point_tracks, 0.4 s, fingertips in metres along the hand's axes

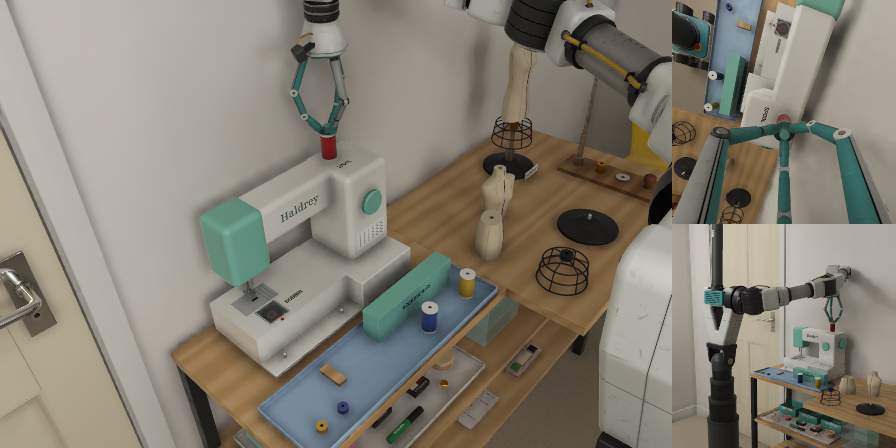R -16 -185 1116, 4 79 61, -54 -50 68, 17, tips 0 -14 198, 13 8 199, -13 8 199. Base. Camera 1592, -6 -80 -59
0: (323.4, 63.7, 1.043)
1: (331.9, 128.5, 1.103)
2: (321.4, 120.8, 1.129)
3 thumb: (0.000, -0.014, 0.198)
4 index: (0.013, 0.008, 0.199)
5 middle: (-0.013, 0.008, 0.199)
base: (0.000, 0.000, 0.000)

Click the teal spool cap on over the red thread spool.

0: (323.2, 63.0, 1.042)
1: (333.5, 129.2, 1.098)
2: (319.5, 118.9, 1.132)
3 thumb: (0.000, -0.020, 0.199)
4 index: (0.019, 0.011, 0.200)
5 middle: (-0.019, 0.011, 0.200)
